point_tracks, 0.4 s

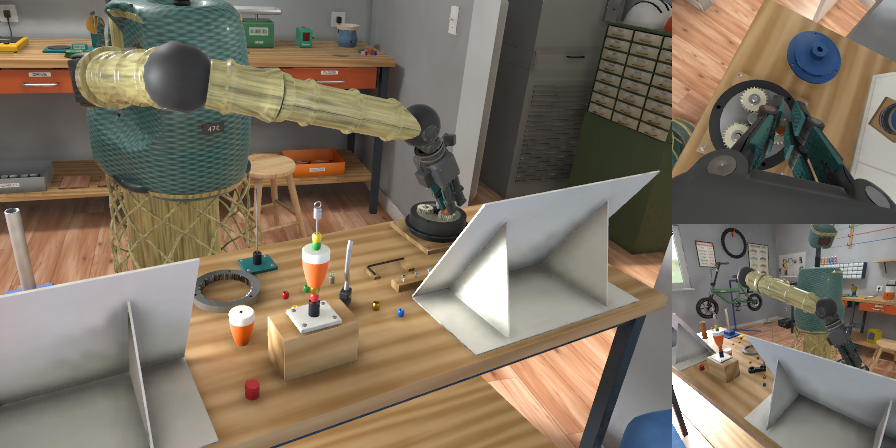R 266 -53 1308, 42 64 65, 56 38 -74, 13. Camera 613, 5 -90 -44
0: (434.8, 163.1, 1.231)
1: (445.6, 197.4, 1.320)
2: (455.8, 202.5, 1.296)

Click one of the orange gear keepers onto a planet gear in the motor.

0: (434.3, 163.2, 1.230)
1: (442.9, 196.4, 1.326)
2: (457.7, 203.8, 1.290)
